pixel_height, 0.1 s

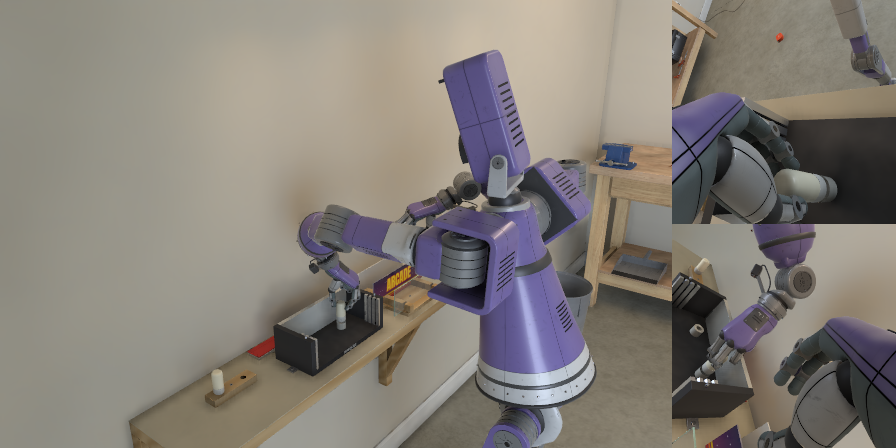R 202 678 1642, -35 93 14, -92 -31 -24, 44, tips 15 17 124, 24 76 125, 6 76 125, -10 40 66. L -8 848 1560, -19 97 18, -98 -19 -2, 21, tips 16 -27 125, 24 -63 126, 6 -62 124, -10 -43 56. Base. Camera 941, -1 36 93, 100 3 0

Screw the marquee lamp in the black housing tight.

R410236263500500500501t500500500i500500500m500500500r500500500 L340303092493531506485t500488497i499507498m500502499r500499499 B500500500
